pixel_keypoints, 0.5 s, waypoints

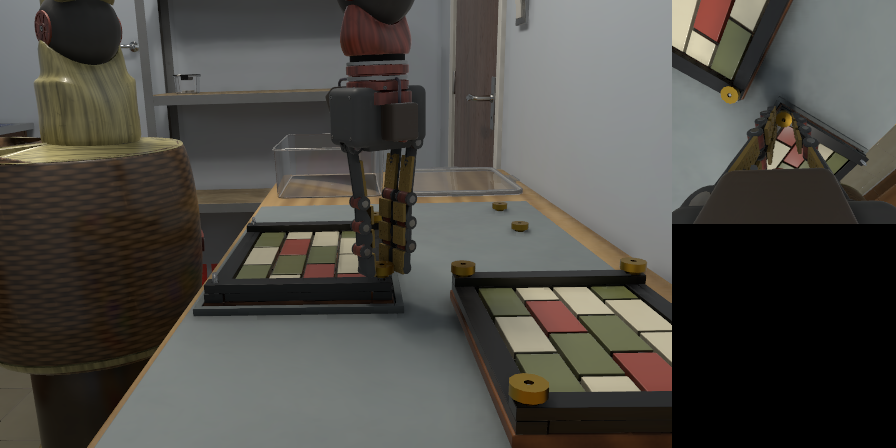R 49 33 672, 3 97 24, -85 15 -51, 24. Camera 268, -3 -97 -24

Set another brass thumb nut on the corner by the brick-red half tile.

R542383501558545491529550511
